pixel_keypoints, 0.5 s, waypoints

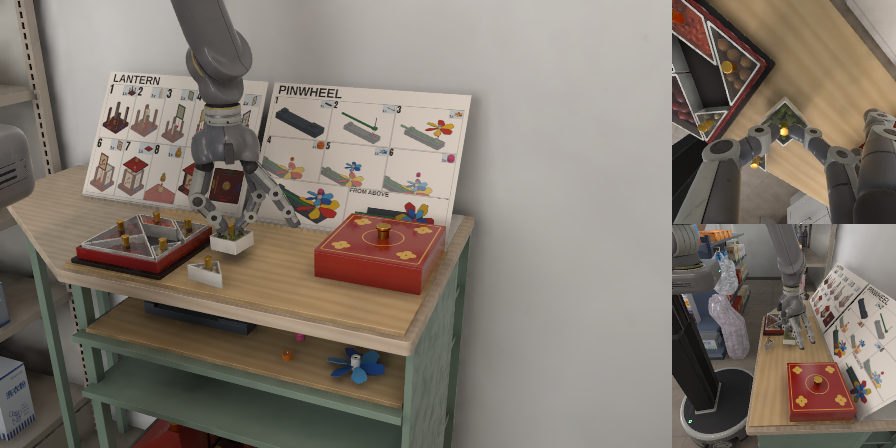R -185 -6 1086, 0 93 38, 96 -10 25, 9, tips 0 -17 176, 30 109 170, 0 15 178, -30 107 170. Camera 480, 0 -93 -37

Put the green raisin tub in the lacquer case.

R339350486338449493350451484t500507497i500490505m500489496r500489505
